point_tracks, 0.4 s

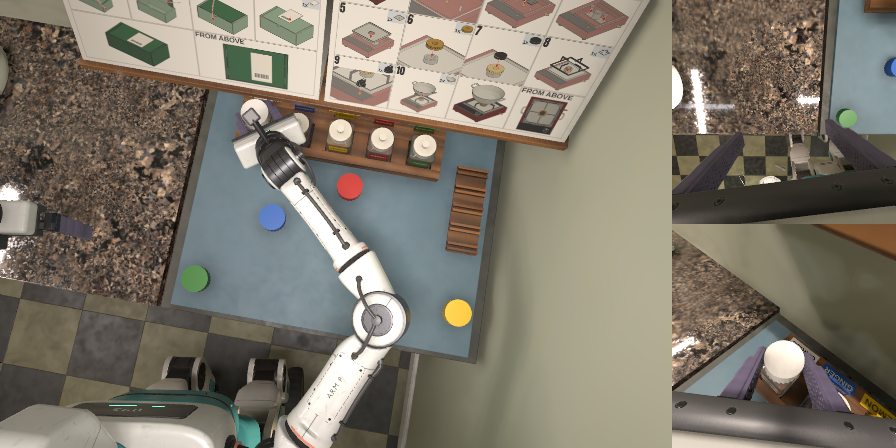R -172 -234 1072, -32 -54 78, 90 -42 7, 57. L -507 12 884, -1 15 99, 100 2 0, 128. Base. Camera 1158, 1 -15 -99
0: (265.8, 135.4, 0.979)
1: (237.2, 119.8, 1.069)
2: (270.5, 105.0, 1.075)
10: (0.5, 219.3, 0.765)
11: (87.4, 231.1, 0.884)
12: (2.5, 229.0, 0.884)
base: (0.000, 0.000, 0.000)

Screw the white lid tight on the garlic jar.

0: (243.0, 139.1, 0.979)
1: (238.6, 111.0, 1.075)
2: (270.2, 113.6, 1.074)
10: (0.7, 219.0, 0.765)
11: (87.5, 230.8, 0.884)
12: (2.6, 228.7, 0.884)
